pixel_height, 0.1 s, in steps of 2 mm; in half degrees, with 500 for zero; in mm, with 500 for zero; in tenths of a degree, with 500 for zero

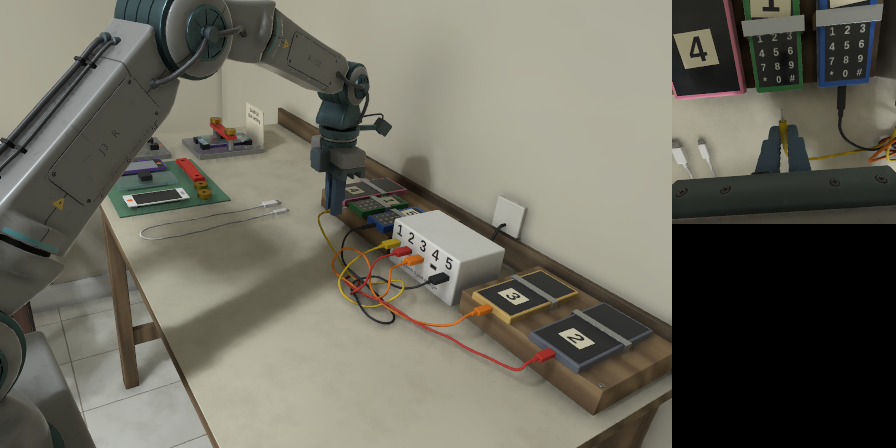R 27 396 879, 1 100 0, 52 0 -85, 8. Base. Camera 1278, 3 44 90, 100 -8 0

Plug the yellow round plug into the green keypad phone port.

R337209437500500500492 B500500500
